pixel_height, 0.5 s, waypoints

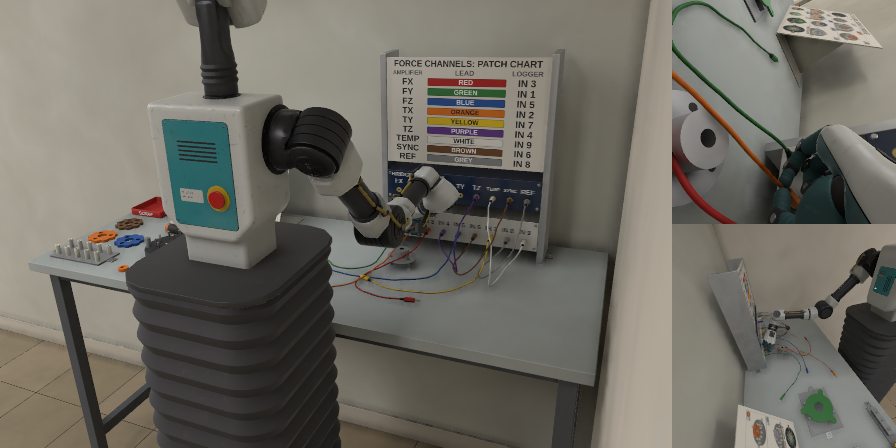R 187 680 1643, 15 86 50, -85 -15 51, 0, tips 19 37 106, 20 53 109, 7 45 63, -10 43 56, -22 41 51. Base. Camera 736, -2 36 93, 100 5 0

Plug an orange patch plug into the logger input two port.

R409232055501500500500t500509496i501491494m500500500r500500500l500500500 B501500500
